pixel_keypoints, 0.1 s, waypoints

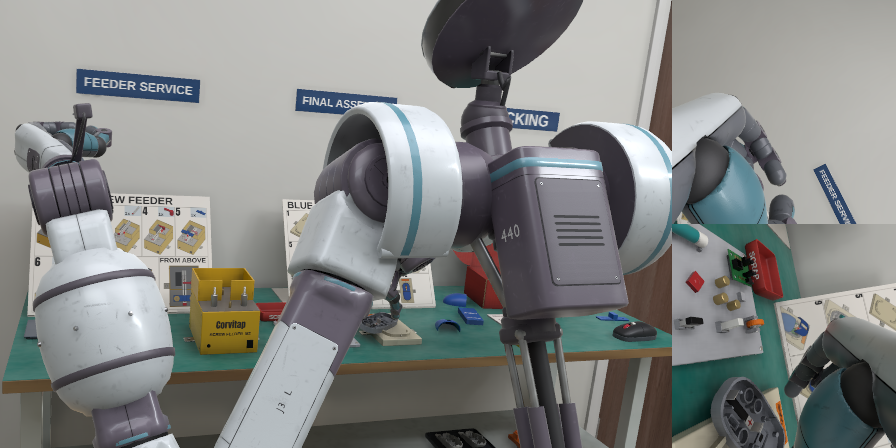R 102 197 1648, 21 72 66, -81 -24 53, 44, tips 21 14 153, 21 102 155, 8 55 93. L -381 -140 1048, 22 -33 92, 97 14 -18, 3, tips 24 -41 133, 27 -75 136, 9 -54 93. Base. Camera 563, 9 -98 -19

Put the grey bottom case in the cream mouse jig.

R532572501554630499529615502t500500500i500500500m500500500 L202388500258362499242359500t500500500i500500500m500500500 B500499500
